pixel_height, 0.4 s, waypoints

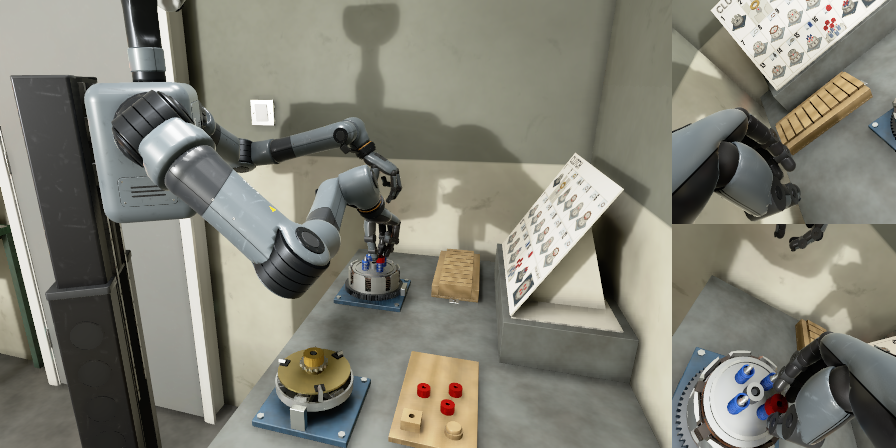R 102 398 1035, 0 100 -1, 63 1 77, 22, tips 16 27 124, 25 66 125, 6 65 125, -13 40 61. L 139 319 1283, 0 100 1, -95 0 30, 13, tips 17 -32 124, 25 -62 124, 6 -61 124, -13 -40 66. Base. Camera 524, 0 30 95, 100 1 0

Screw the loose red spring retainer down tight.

R379251126500399500501i500500500m500500500r500500505 L383197204500500500501t500500500i500500500m500500500r500500500 B500500500
